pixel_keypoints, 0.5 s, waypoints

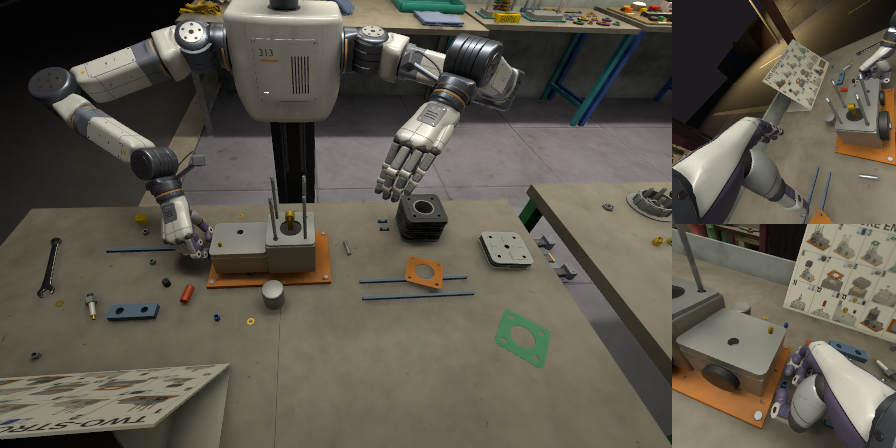R -301 56 757, 38 62 69, 8 72 -69, 10, tips 17 29 106, 18 65 107, 6 43 74, -10 40 66, -21 39 59. L 116 -83 577, -16 77 62, 63 -40 67, 96, tips 15 12 123, 21 -106 124, 4 -106 125, -13 -107 122, -28 -104 102. Base. Camera 626, 5 -69 -72

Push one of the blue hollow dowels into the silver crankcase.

R340504516377542516373559510t500500500i500500500m500500500r500500500l500500500 L583334499
